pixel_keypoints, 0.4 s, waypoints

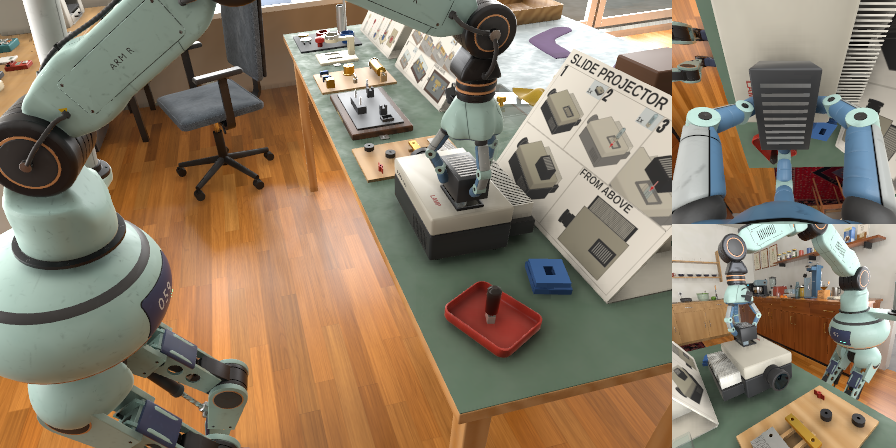R 223 -78 835, 7 79 60, 94 14 -31, 57, tips 0 -36 146, 33 20 146, -29 17 146. Base. Camera 597, -7 -80 -59

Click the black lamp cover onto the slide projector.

R634339505610432501646438507t500528489i466477482m533481482 B500500500
